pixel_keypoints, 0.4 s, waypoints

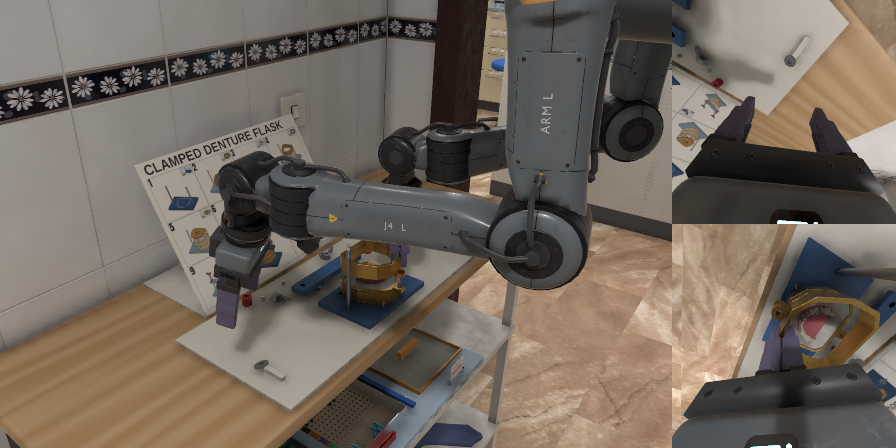R 116 63 1094, 1 90 44, -100 -1 4, 6. L -147 113 888, -18 80 57, -24 53 -82, 78. Base. Camera 633, -1 -90 -44

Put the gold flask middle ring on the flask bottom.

R564467504566554504555554504 L409517500 B500500500
